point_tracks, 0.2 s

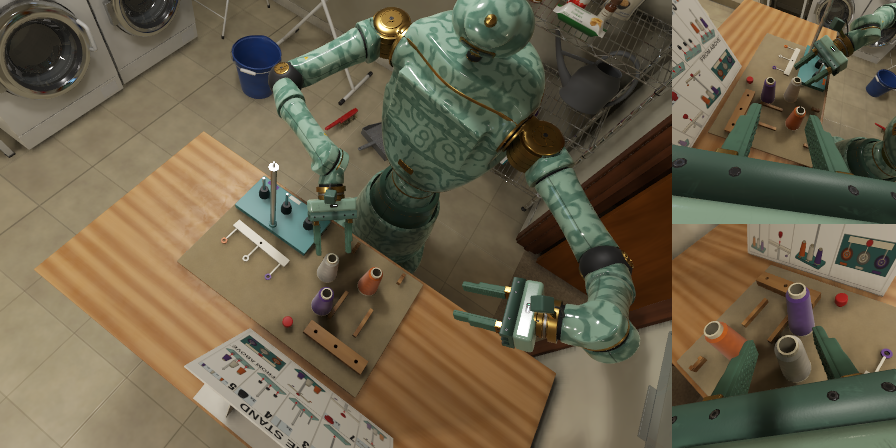R -6 61 944, 4 99 14, -97 7 -21, 62. L 237 141 715, -81 -11 57, 43 -77 47, 50. Base. Camera 994, 15 -46 -88
0: (330.3, 198.5, 0.927)
1: (348.7, 246.7, 0.952)
2: (315.6, 249.5, 0.935)
10: (537.3, 316.2, 0.646)
11: (469.6, 284.2, 0.731)
12: (459.0, 317.1, 0.698)
base: (0.000, 0.000, 0.000)

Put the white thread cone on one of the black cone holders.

0: (329.6, 202.2, 0.935)
1: (347.8, 250.0, 0.961)
2: (315.0, 252.8, 0.943)
